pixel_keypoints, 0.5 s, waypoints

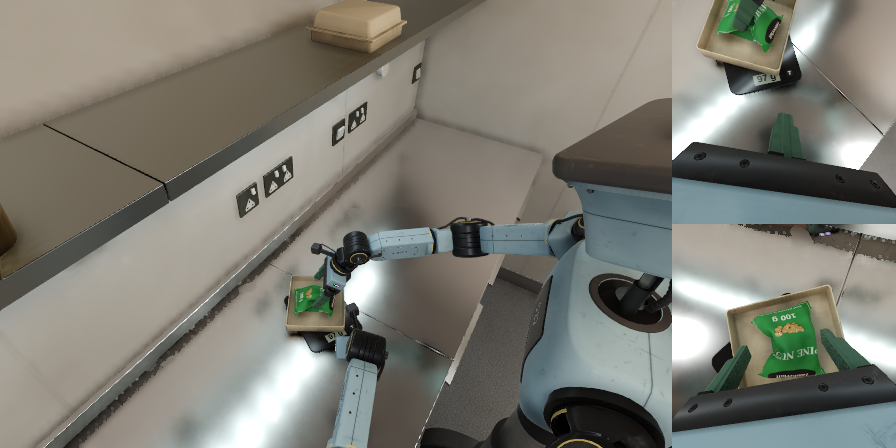R -54 195 1158, -52 63 58, 2 -67 74, 98. L 52 306 985, -4 27 96, 100 0 4, 0. Camera 1917, 3 -75 -66

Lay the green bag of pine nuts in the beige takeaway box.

R505543468482603468484556471 L524682500524680500514680500
